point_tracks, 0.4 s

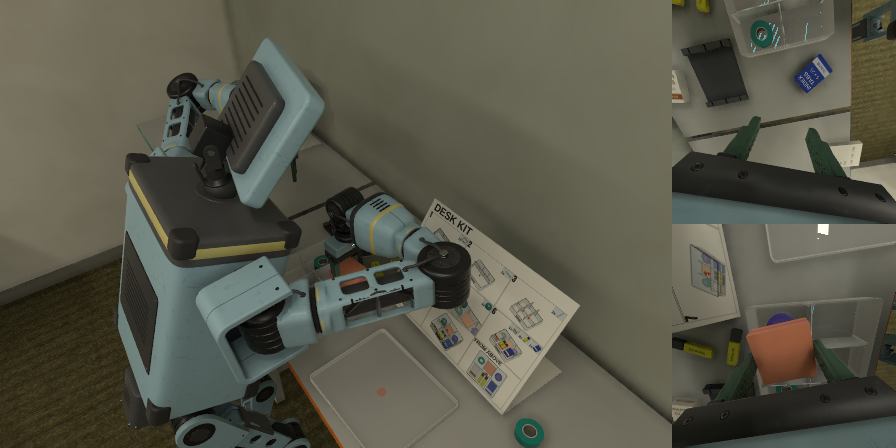R 34 118 1240, 6 77 64, -76 45 -47, 75. L -155 -129 1374, 5 76 64, -99 12 -6, 63. Base. Camera 1012, -6 -76 -65
0: (346.3, 233.9, 1.163)
1: (362.0, 260.0, 1.262)
2: (334.3, 278.6, 1.217)
10: (274.7, 140.5, 1.297)
11: (265.6, 179.1, 1.372)
12: (294.9, 175.8, 1.377)
base: (0.000, 0.000, 0.000)

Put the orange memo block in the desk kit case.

0: (332.4, 220.0, 1.208)
1: (348.4, 248.1, 1.302)
2: (321.3, 261.2, 1.270)
10: (274.6, 140.4, 1.297)
11: (265.5, 179.0, 1.372)
12: (294.8, 175.7, 1.377)
